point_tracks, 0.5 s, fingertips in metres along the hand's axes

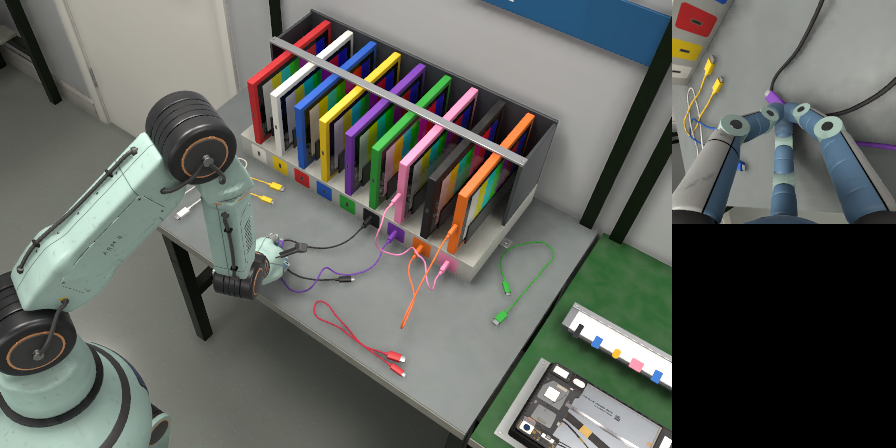R -128 61 1459, 19 -14 97, -15 97 17, 0, tips 0 -7 149, 5 3 149, -6 3 149. Base. Camera 1205, -1 -62 -79
0: (259.1, 261.9, 1.342)
1: (276.2, 246.6, 1.457)
2: (274.9, 255.5, 1.461)
3 thumb: (0.000, -0.007, 0.149)
4 index: (0.005, 0.003, 0.149)
5 middle: (-0.006, 0.003, 0.149)
base: (0.000, 0.000, 0.000)

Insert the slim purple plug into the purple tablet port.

0: (258.4, 256.6, 1.328)
1: (275.7, 241.5, 1.443)
2: (274.4, 250.5, 1.447)
3 thumb: (0.000, 0.004, 0.144)
4 index: (-0.009, -0.005, 0.141)
5 middle: (0.009, -0.005, 0.141)
